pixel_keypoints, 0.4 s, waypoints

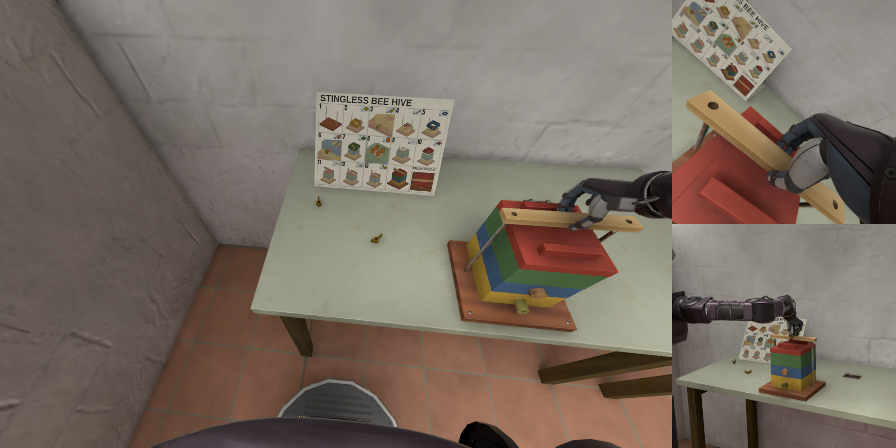R 444 -12 488, 0 61 79, 11 -79 60, 25, tips 12 20 104, 20 58 106, 5 58 106, -8 35 48, -18 34 44. Base. Camera 645, 0 -60 -80

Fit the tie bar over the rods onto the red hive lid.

R786416506734498514728480496t502509498i499496499m500495498r500500501l500499501 B500500500
